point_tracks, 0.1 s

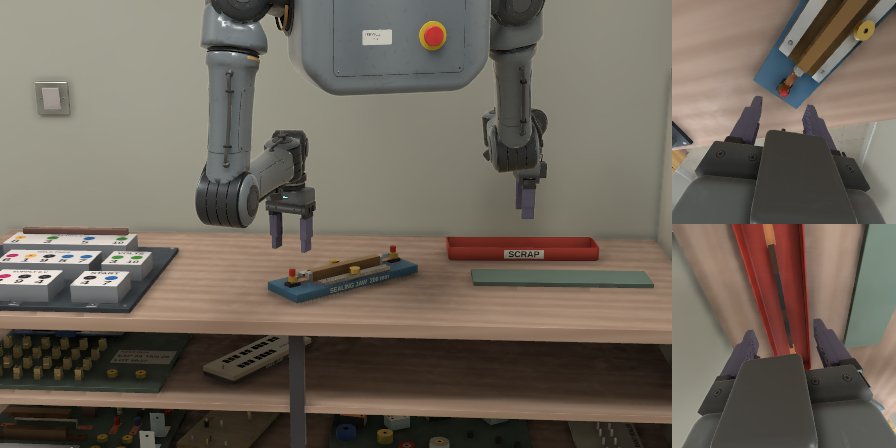R 449 -36 2353, 1 96 27, -3 27 -96, 80. L -94 42 2092, 1 96 27, 89 11 -44, 60. Base. Camera 713, -1 -96 -27
0: (525.7, 158.7, 2.320)
1: (520.4, 202.7, 2.401)
2: (527.0, 213.6, 2.305)
10: (289.3, 187.7, 2.060)
11: (307.0, 245.1, 2.075)
12: (274.3, 240.5, 2.110)
base: (0.000, 0.000, 0.000)

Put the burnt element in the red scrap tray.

done
